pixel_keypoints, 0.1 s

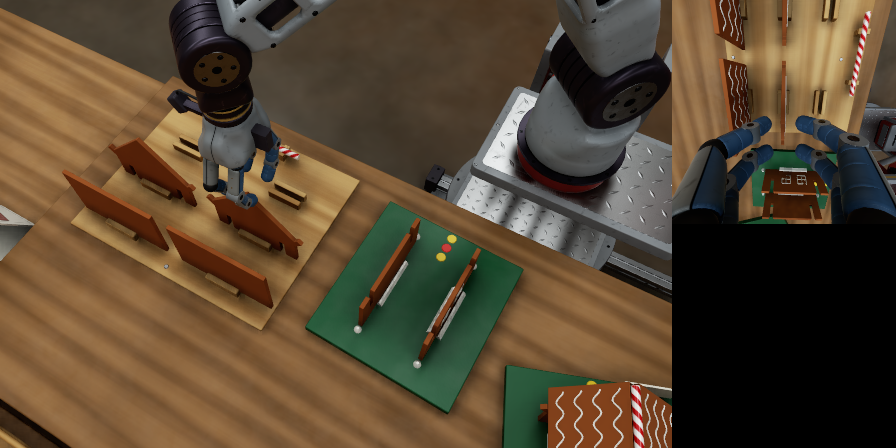R -122 -60 847, 3 50 87, 46 -78 43, 26, tips 19 -21 147, 18 21 146, -18 21 147, -18 -21 147. Base. Camera 878, -1 -49 -87

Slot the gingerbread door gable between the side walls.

R393357515399453516416422512t500500500i500500500m500501500r500500500 B500500500
